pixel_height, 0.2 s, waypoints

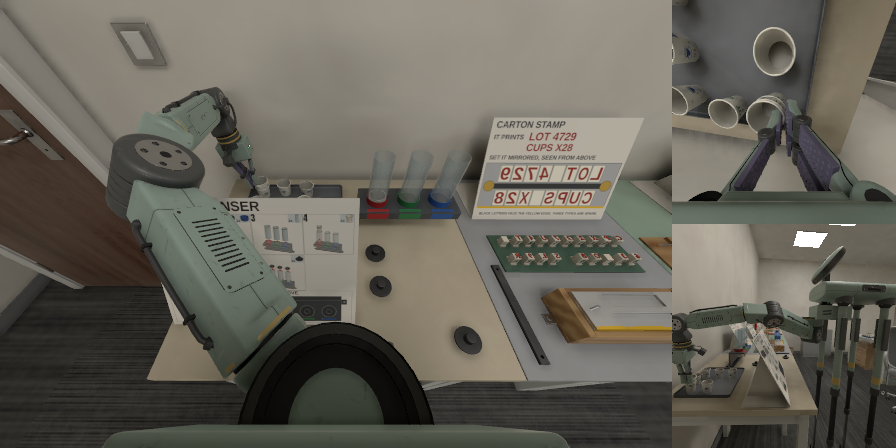R -277 481 592, 15 99 1, -99 15 -7, 3. Base. Head 0 50. Camera 555, 0 77 64, 100 0 0

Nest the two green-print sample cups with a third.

R252180070500500500511 B500500500
